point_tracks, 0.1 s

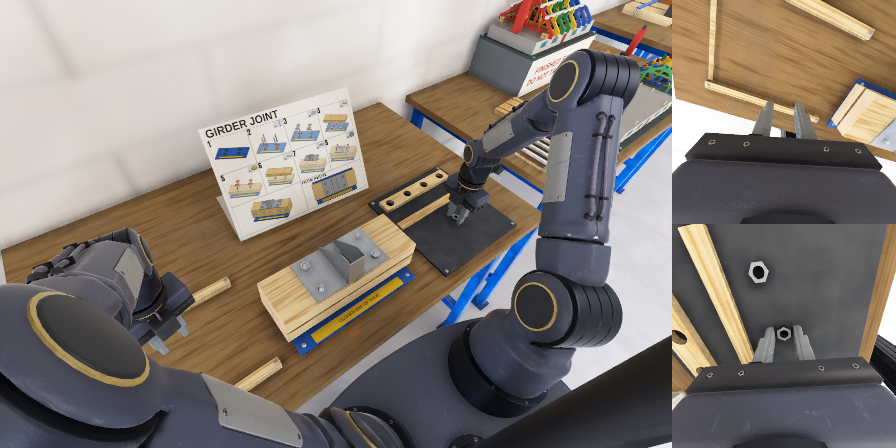R 341 -23 1018, -3 65 76, 53 65 -54, 27. L -276 191 600, -3 65 76, 62 -58 53, 29. Base. Camera 760, 3 -65 -76
0: (468.1, 183.9, 0.927)
1: (449.0, 209.8, 1.031)
2: (460.7, 220.2, 1.006)
10: (144.0, 302.4, 0.509)
11: (183.0, 326.0, 0.613)
12: (157.9, 347.9, 0.587)
base: (0.000, 0.000, 0.000)

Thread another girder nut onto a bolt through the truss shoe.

0: (468.1, 183.9, 0.927)
1: (452.3, 212.6, 1.024)
2: (457.4, 217.2, 1.013)
